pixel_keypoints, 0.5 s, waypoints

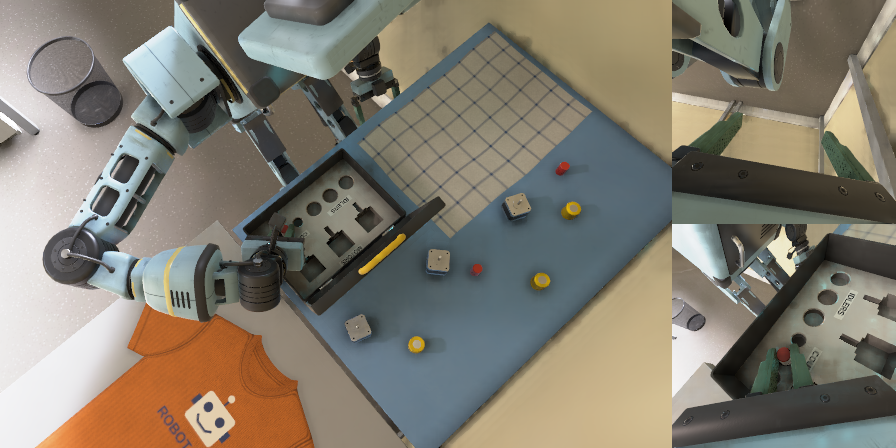R -106 13 1037, 11 -42 90, 99 4 -10, 18. L 129 -314 1458, 28 74 61, 86 -48 19, 110. Base. Camera 1829, -7 -32 -94

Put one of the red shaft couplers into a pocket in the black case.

R435550497435507498460509497 L534278500
